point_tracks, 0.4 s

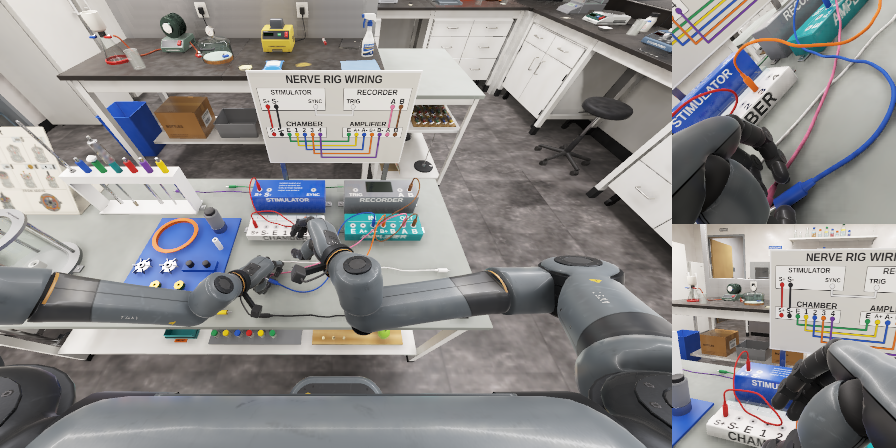R -91 43 541, -62 27 74, 5 -93 38, 27, tips 16 25 123, 25 68 124, 6 69 125, -13 40 67. L -194 170 707, 6 52 85, -38 80 -46, 9, tips 17 -29 108, 26 -64 109, 6 -44 75, -13 -40 66. Base. Head 0 52. Camera 663, 0 -62 -79
0: (326.4, 228.4, 0.452)
1: (294.6, 251.1, 0.532)
2: (296.9, 231.8, 0.549)
3: (0.016, 0.025, 0.123)
4: (0.025, 0.068, 0.124)
5: (0.006, 0.069, 0.125)
6: (-0.013, 0.040, 0.067)
10: (257.8, 264.6, 0.604)
11: (268.8, 283.3, 0.700)
12: (273.6, 274.7, 0.713)
13: (0.017, -0.029, 0.108)
14: (0.026, -0.064, 0.109)
15: (0.006, -0.044, 0.075)
16: (-0.013, -0.040, 0.066)
base: (0.000, 0.000, 0.000)
head: (0.000, 0.907)

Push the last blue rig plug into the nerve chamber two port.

0: (326.3, 228.4, 0.452)
1: (294.6, 251.1, 0.532)
2: (296.9, 231.7, 0.550)
4: (0.026, 0.068, 0.125)
10: (257.7, 264.6, 0.605)
11: (269.4, 282.3, 0.702)
12: (273.1, 275.6, 0.712)
13: (0.017, -0.033, 0.108)
14: (0.025, -0.059, 0.109)
